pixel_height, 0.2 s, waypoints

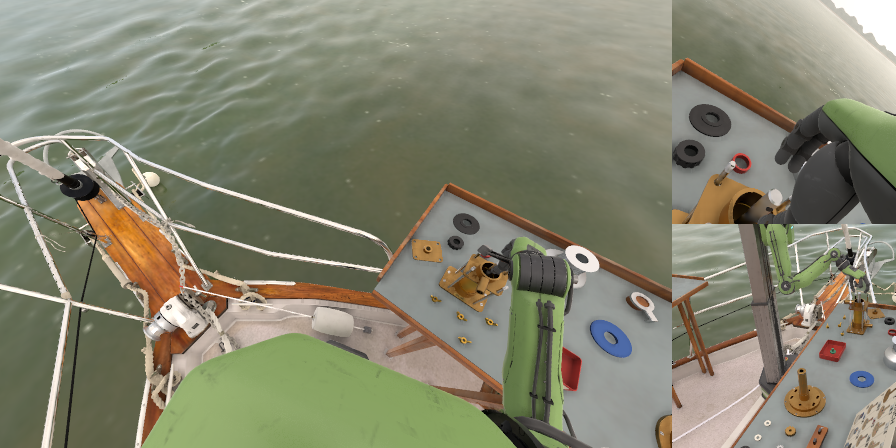R 440 549 244, 12 99 11, 72 -16 67, 50, tips 15 15 124, 24 79 126, 7 80 126, -10 41 66. Base. Camera 772, 0 83 55, 100 0 0

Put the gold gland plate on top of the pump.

R499255234499495500501t500500500i500500500m500500500r500499499 B500500500
